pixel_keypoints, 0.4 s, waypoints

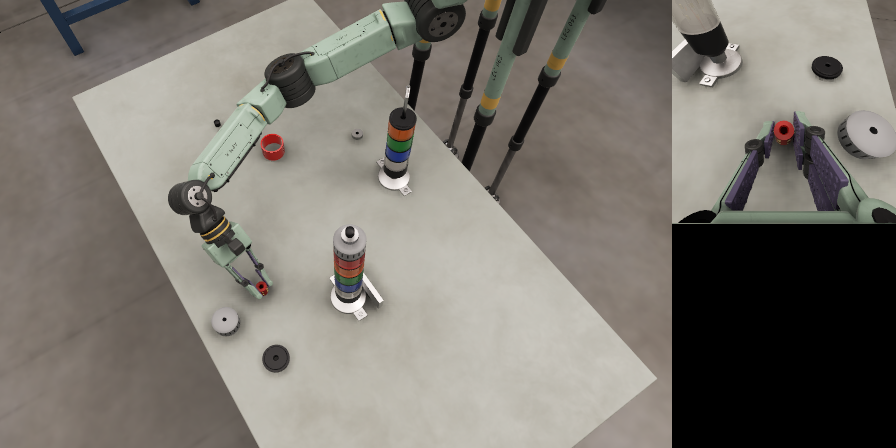R -169 134 1153, 51 76 40, -70 64 -32, 24. Base. Camera 1117, -1 -45 -89

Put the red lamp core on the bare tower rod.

R391526494429579494417596496 B500500500
